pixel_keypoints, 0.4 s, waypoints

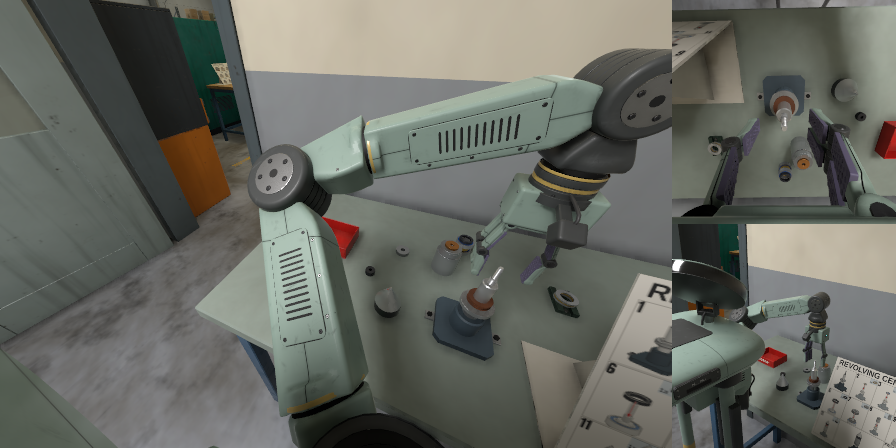R 272 69 365, 0 78 63, -91 -26 33, 62. Base. Camera 480, 0 -78 -62

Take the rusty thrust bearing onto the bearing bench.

R678534658671616630621592622
